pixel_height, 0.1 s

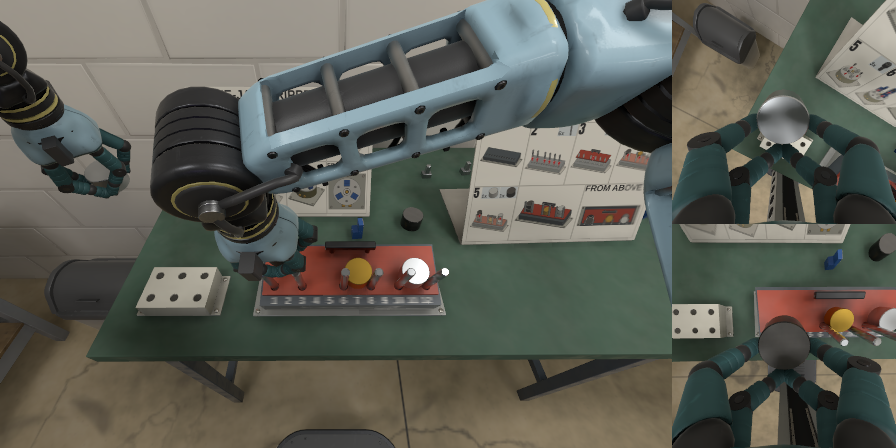R -80 332 216, 2 96 27, 100 -2 1, 42, tips 19 -29 130, 19 30 131, -19 5 129, -19 -4 130. L -371 311 349, -8 98 19, 87 -2 50, 42, tips 19 28 130, 19 -30 131, -19 -6 130, -19 3 130. Base. Head 0 50. Camera 554, 0 77 64, 100 0 0

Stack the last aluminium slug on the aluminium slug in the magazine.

R270261208501500501485t499533487i499449467m500460462r500540462 L086173262503523502485t500467486i500551470m500542461r500459459 B500500500
